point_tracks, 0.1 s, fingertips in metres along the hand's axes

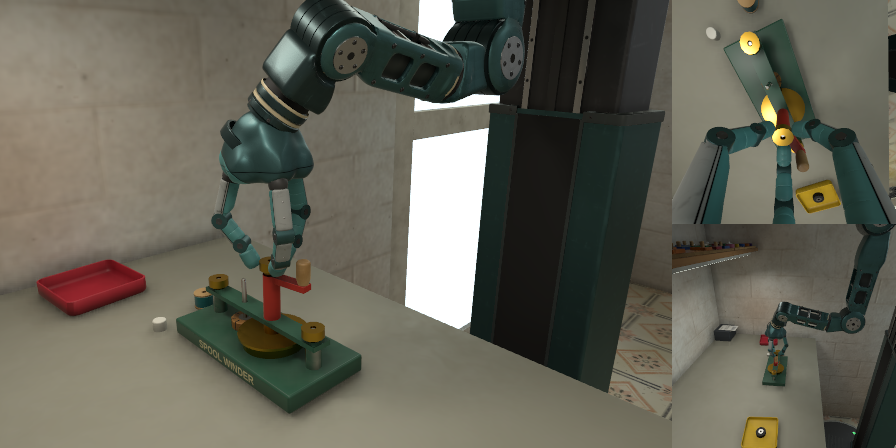R -73 37 563, 0 95 31, 99 3 -12, 24, tips 0 -21 152, 17 10 152, -17 10 152. Base. Camera 340, 0 -95 -31
0: (265.2, 149.7, 0.526)
1: (251.3, 255.0, 0.566)
2: (289.3, 256.6, 0.560)
3 thumb: (0.000, -0.021, 0.152)
4 index: (0.017, 0.010, 0.152)
5 middle: (-0.017, 0.010, 0.152)
base: (0.000, 0.000, 0.000)

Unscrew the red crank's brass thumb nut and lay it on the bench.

0: (264.2, 149.9, 0.525)
1: (254.4, 251.6, 0.576)
2: (284.8, 261.0, 0.548)
3 thumb: (0.000, -0.022, 0.152)
4 index: (0.019, 0.011, 0.152)
5 middle: (-0.019, 0.011, 0.152)
